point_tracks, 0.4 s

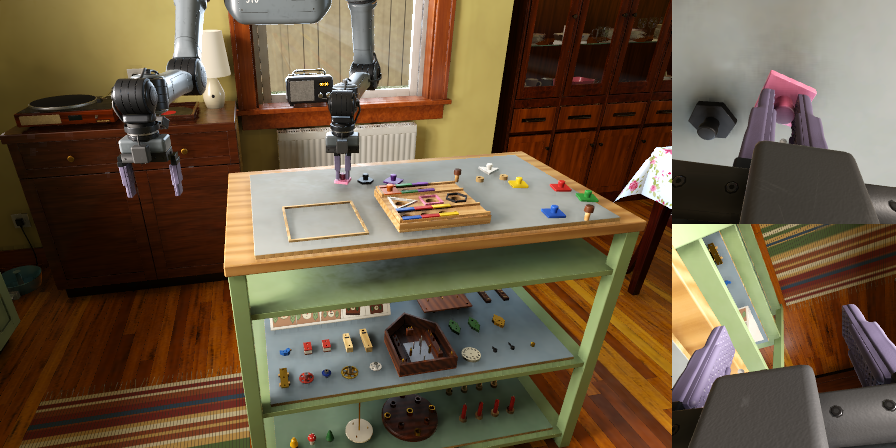R -410 -77 1033, 1 89 45, -100 4 -5, 94. L 20 -148 1358, 1 89 45, -100 -1 5, 18. Base. Camera 542, -1 -89 -45
0: (143.3, 137.1, 0.978)
1: (179.6, 188.0, 1.036)
2: (128.3, 189.7, 1.030)
10: (341.6, 133.7, 1.303)
11: (335.5, 173.2, 1.359)
12: (348.1, 173.3, 1.357)
base: (0.000, 0.000, 0.000)

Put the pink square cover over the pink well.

0: (143.2, 137.1, 0.978)
1: (179.5, 188.0, 1.036)
2: (128.2, 189.7, 1.030)
10: (359.3, 120.2, 1.253)
11: (354.0, 162.4, 1.305)
12: (365.7, 161.7, 1.306)
